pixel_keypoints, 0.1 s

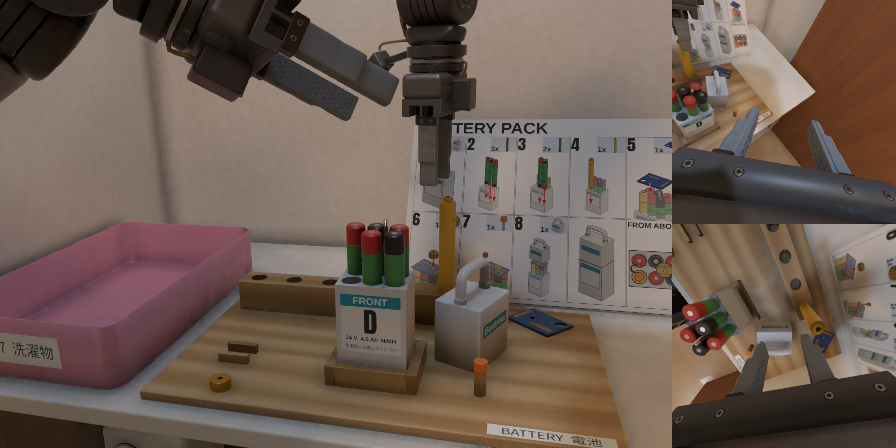R 123 -64 746, 3 96 27, 45 -25 86, 40. L 16 -95 440, 85 40 34, 37 2 -93, 60. Camera 1178, -4 -96 -27

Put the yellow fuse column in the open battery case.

R607285552603432550609419551 L369180499
